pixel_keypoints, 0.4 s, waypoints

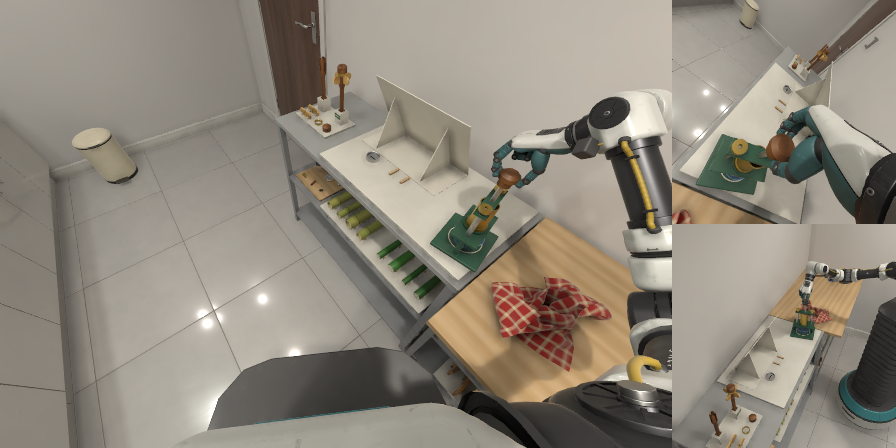R 406 -113 610, 0 60 80, -60 -64 48, 37, tips 14 18 124, 25 71 125, 6 71 125, -10 42 56, -22 42 51. Base. Camera 706, 0 -61 -79

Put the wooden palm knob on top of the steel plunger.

R702362507679436510663421499t504537488i497482495m500482494r500500500l500500500
